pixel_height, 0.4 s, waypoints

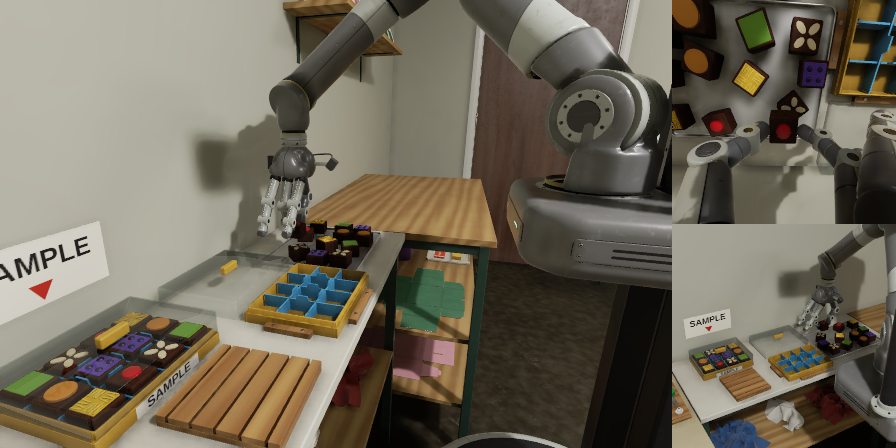R -97 245 866, -1 100 -3, -31 -4 -95, 35, tips 0 -31 176, 30 114 166, 0 28 178, -30 108 170. Camera 336, 0 28 96, 100 0 0

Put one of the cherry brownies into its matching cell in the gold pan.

R293239091500500500485t500503499i500501500m500496499r500500500
